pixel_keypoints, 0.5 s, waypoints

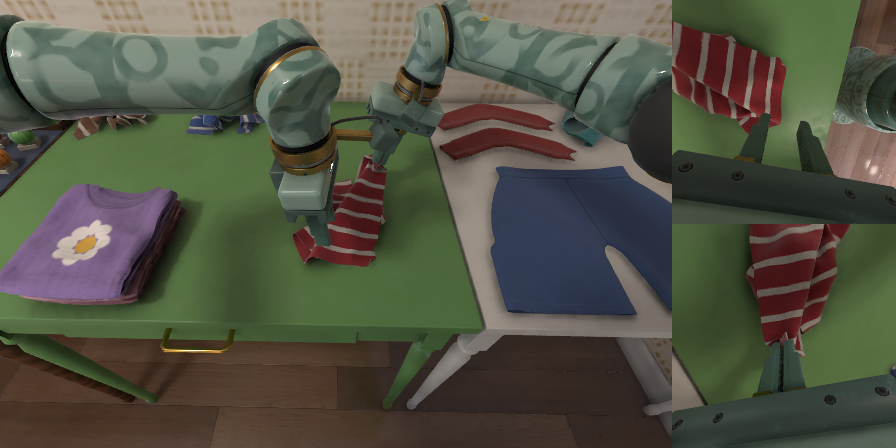R 81 -124 571, -29 62 73, -96 -19 -23, 2. L -16 3 438, 13 64 76, -12 77 -62, 33. Base. Head 0 50. Camera 1247, 0 -64 -77

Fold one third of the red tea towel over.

R576316524549403519541400521 L486406514500527510501484511 B500500500
